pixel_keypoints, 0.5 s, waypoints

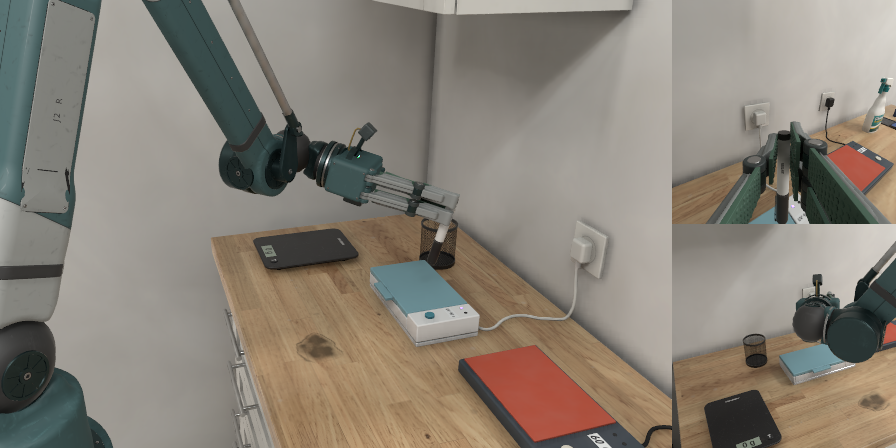R 193 -36 1156, 92 34 -19, -31 33 -89, 15. Camera 656, 0 -92 -39

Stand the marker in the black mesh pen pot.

R562395584610416630614420644
